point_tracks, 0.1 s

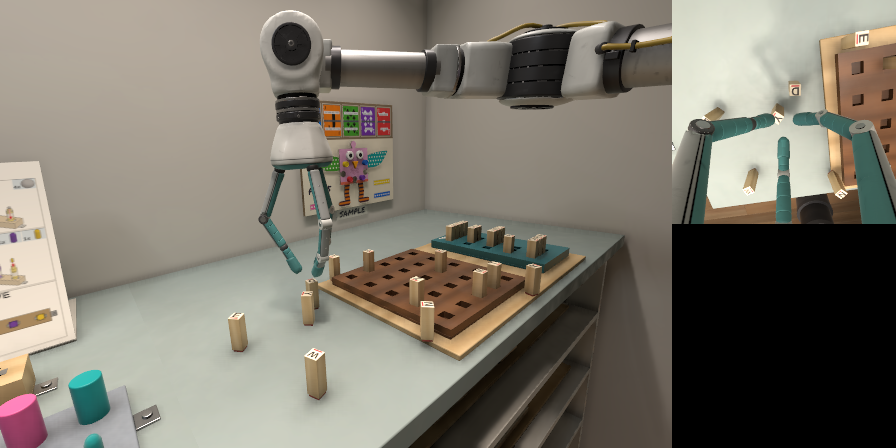R -38 61 477, 6 97 22, 100 -5 -3, 26, tips 0 -19 200, 17 9 200, -17 9 200. Base. Camera 258, -5 -97 -23
0: (303.1, 183.4, 0.451)
1: (294.4, 264.5, 0.478)
2: (324.9, 263.0, 0.476)
3: (0.000, -0.019, 0.200)
4: (0.017, 0.009, 0.200)
5: (-0.017, 0.009, 0.200)
base: (0.000, 0.000, 0.000)

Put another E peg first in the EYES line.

0: (246.4, 194.9, 0.408)
1: (240.6, 282.1, 0.438)
2: (272.7, 282.4, 0.432)
5: (-0.016, 0.009, 0.200)
